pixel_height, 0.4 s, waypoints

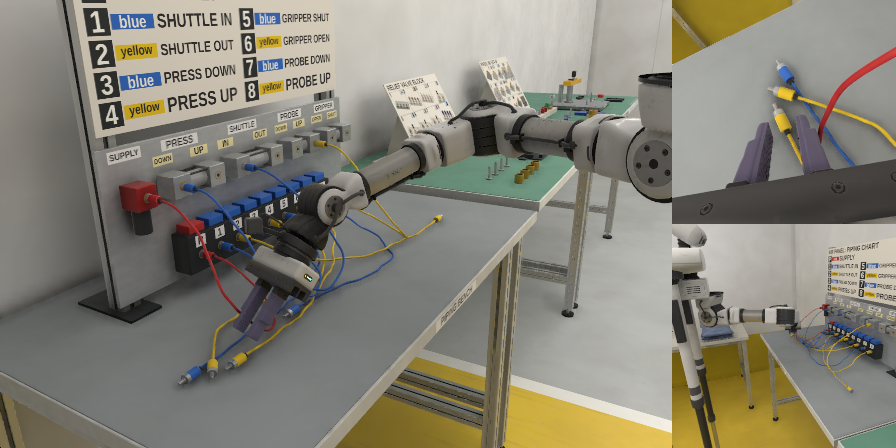R -144 436 776, -52 71 -48, -67 1 74, 26. Base. Camera 488, -1 33 94, 100 3 0

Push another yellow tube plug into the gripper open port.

R239341035500501500500
